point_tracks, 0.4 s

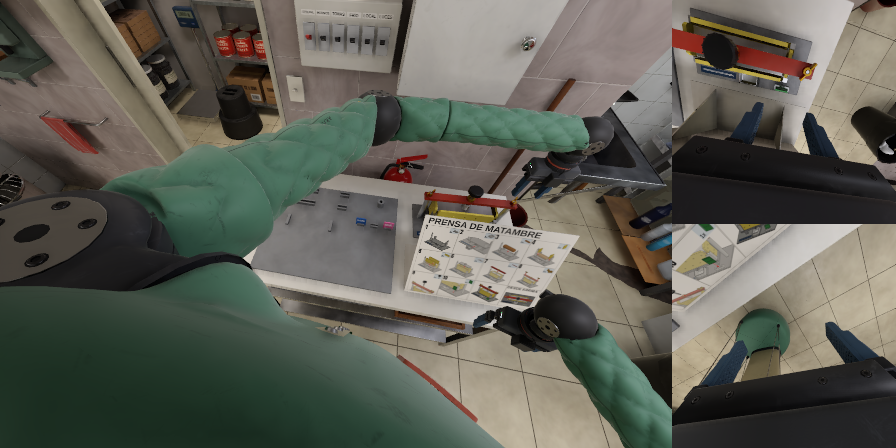R 433 291 633, 1 54 84, 88 40 -26, 110. L 590 -96 745, 1 52 85, 99 12 -9, 56. Base. Head 29 57. Camera 855, -1 -54 -84
0: (531.0, 325.5, 0.532)
1: (474.5, 321.1, 0.650)
2: (526.9, 346.9, 0.616)
10: (555.9, 163.3, 0.642)
11: (539.3, 193.2, 0.741)
12: (513.1, 190.6, 0.748)
base: (0.000, 0.000, 0.000)
head: (0.499, 1.001)

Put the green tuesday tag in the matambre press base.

done
